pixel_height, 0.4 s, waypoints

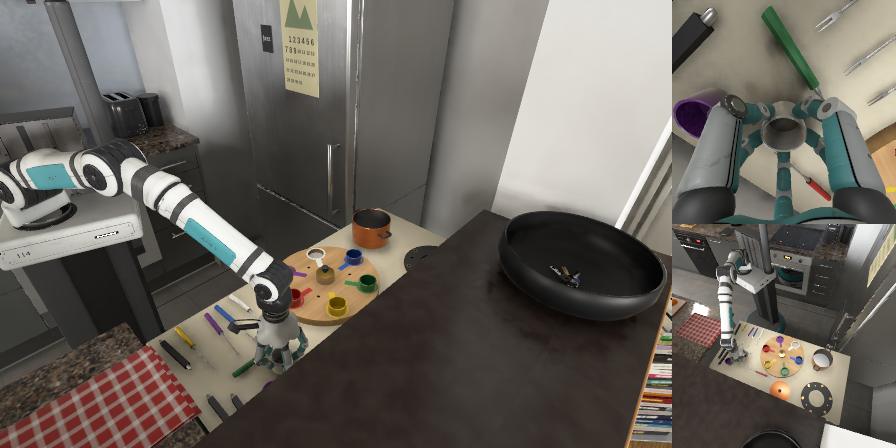R -134 771 572, -1 100 0, 72 1 69, 47, tips 0 -31 146, 28 -9 146, 19 25 146, -19 26 146, -30 -9 146. Base. Camera 809, 0 55 83, 100 0 0

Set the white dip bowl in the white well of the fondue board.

R283330084501493500485t500524487i469510482m479472480r520472480l533509481 B500500500
